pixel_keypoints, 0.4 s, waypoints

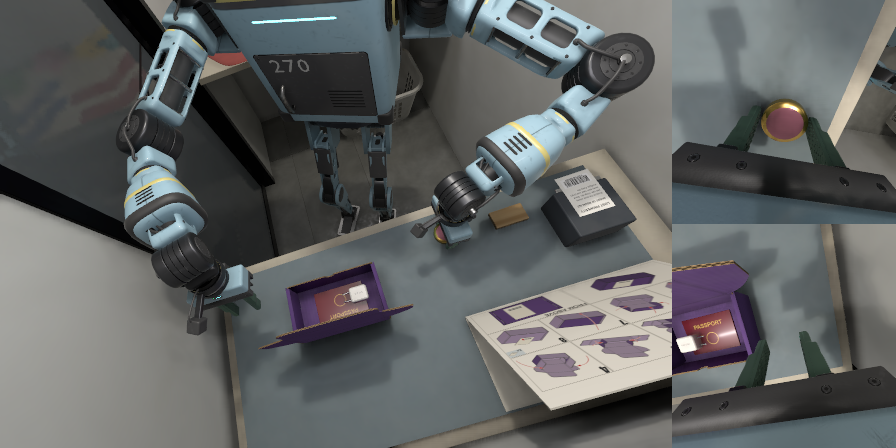R -195 178 675, 26 57 78, -95 30 9, 40. L 273 22 785, 19 37 91, -24 -88 41, 59. Base. Camera 798, -19 -38 -91

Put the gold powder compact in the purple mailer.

L616475464603487468614526471 B500500500
